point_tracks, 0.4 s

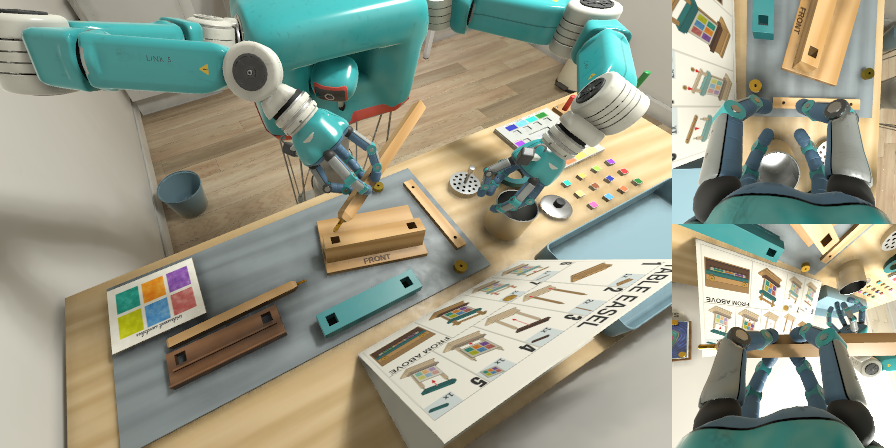R 43 -63 483, 69 63 36, 72 -60 -35, 21, tips 0 -18 122, 18 0 123, 0 17 123, -18 0 122. L 304 -49 604, -47 60 64, -86 -48 -17, 39, tips 0 26 123, 26 0 123, 0 -26 123, -26 0 123. Base. Camera 646, -2 -55 -83
0: (306.5, 124.4, 0.440)
1: (353.1, 190.6, 0.490)
2: (373.4, 173.2, 0.475)
3: (0.000, -0.018, 0.122)
4: (0.018, 0.000, 0.123)
5: (0.000, 0.017, 0.123)
6: (-0.018, 0.000, 0.122)
10: (549.9, 150.9, 0.527)
11: (481.1, 190.1, 0.599)
12: (504.8, 205.4, 0.609)
13: (0.000, 0.026, 0.123)
14: (0.026, 0.000, 0.123)
15: (0.000, -0.026, 0.123)
16: (-0.026, 0.000, 0.123)
base: (0.000, 0.000, 0.000)

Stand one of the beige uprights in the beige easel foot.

0: (310.7, 112.0, 0.438)
1: (373.8, 167.3, 0.469)
2: (383.4, 151.9, 0.468)
3: (0.000, 0.007, 0.106)
4: (-0.016, 0.000, 0.098)
5: (0.000, -0.019, 0.096)
6: (0.015, 0.000, 0.098)
10: (549.9, 150.9, 0.527)
11: (481.2, 190.1, 0.599)
12: (504.9, 205.4, 0.609)
15: (0.000, -0.027, 0.123)
